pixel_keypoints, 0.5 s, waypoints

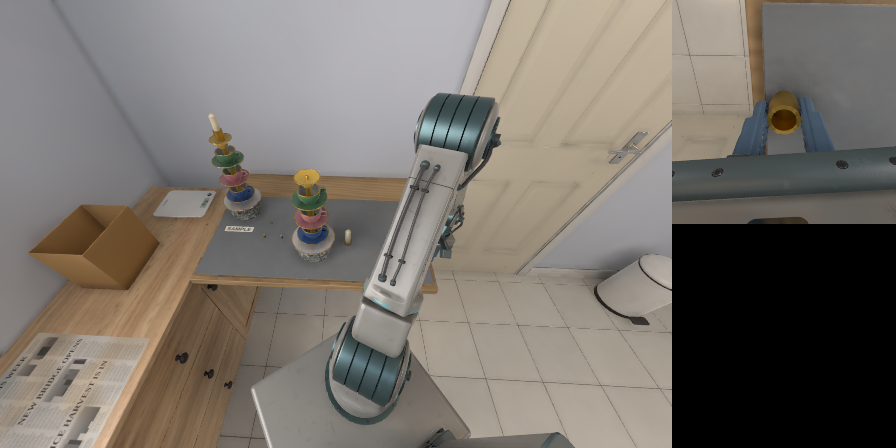R 305 116 836, 0 67 74, -100 4 -3, 28. Base. Head -31 48. Camera 1554, 0 -67 -74

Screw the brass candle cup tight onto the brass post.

R596496447590532455580535450 E501500
